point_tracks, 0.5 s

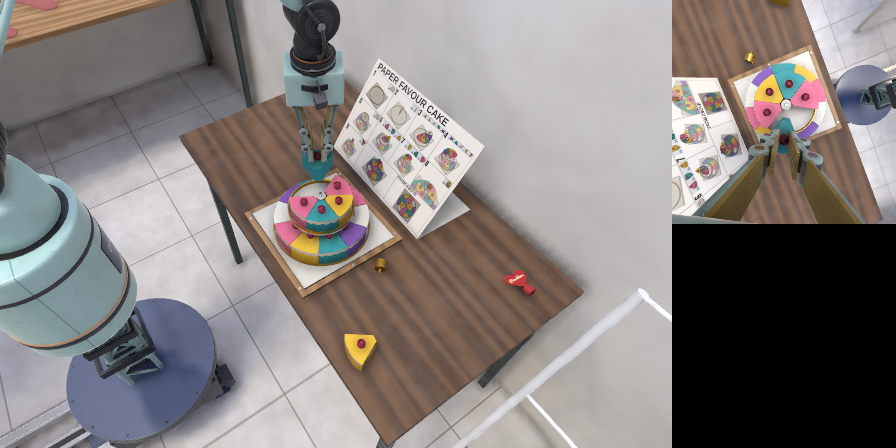R -45 -177 1056, 0 60 80, -100 5 -4, 18. Base. Camera 971, 0 -60 -80
0: (314.5, 109.8, 0.960)
1: (324.1, 149.4, 1.057)
2: (308.5, 150.1, 1.055)
base: (0.000, 0.000, 0.000)

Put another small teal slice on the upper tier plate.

0: (315.0, 115.5, 0.968)
1: (323.4, 154.2, 1.066)
2: (310.1, 154.8, 1.064)
